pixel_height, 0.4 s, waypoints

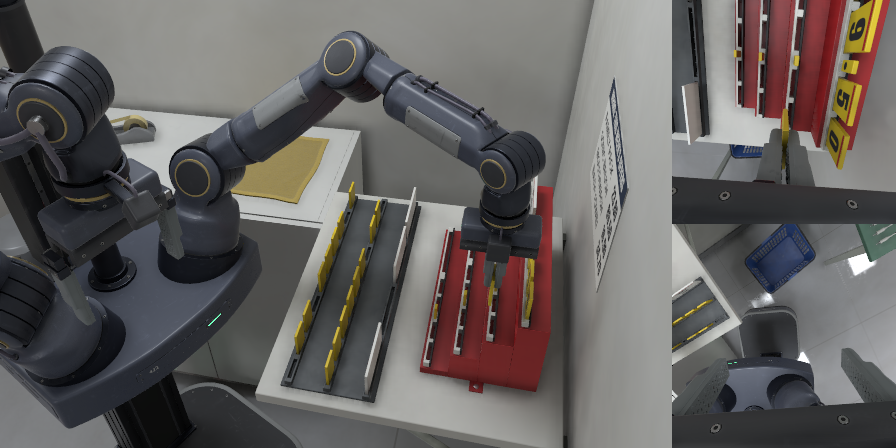R -251 502 496, 0 100 0, -64 0 -77, 110. L 203 754 714, 0 100 1, 97 1 -25, 4. Base. Camera 978, -4 66 75, 100 6 0

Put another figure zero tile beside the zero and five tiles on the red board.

R130277476 L493301180499500499496 B500500500
